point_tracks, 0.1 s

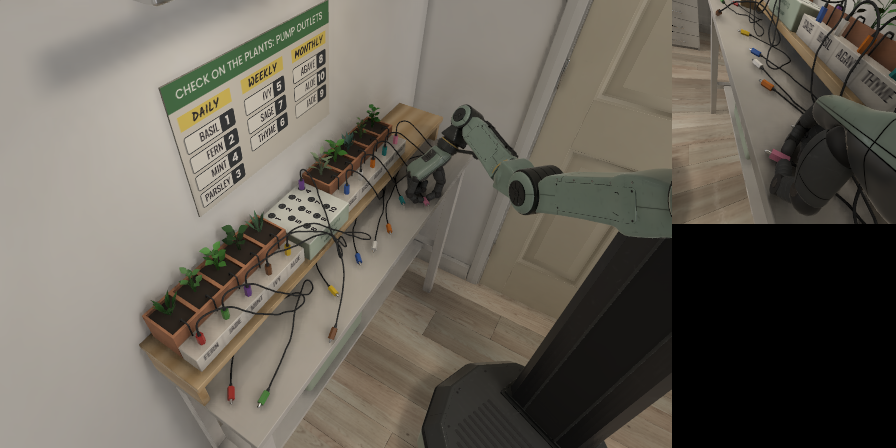R 262 -67 1298, 5 83 56, -97 17 -17, 0, tips 23 41 127, 25 67 130, 8 53 83, -14 49 74. Base. Camera 884, 0 -70 -72
0: (425.2, 164.6, 1.231)
1: (425.5, 200.2, 1.299)
2: (419.3, 201.3, 1.296)
3: (0.023, 0.041, 0.127)
4: (0.025, 0.067, 0.130)
5: (0.008, 0.053, 0.083)
6: (-0.014, 0.049, 0.074)
base: (0.000, 0.000, 0.000)

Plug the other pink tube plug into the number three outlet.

0: (425.6, 162.5, 1.225)
1: (425.9, 198.4, 1.294)
2: (419.6, 199.5, 1.290)
3: (0.024, 0.055, 0.122)
4: (0.027, 0.055, 0.123)
5: (0.008, 0.052, 0.080)
6: (-0.014, 0.049, 0.072)
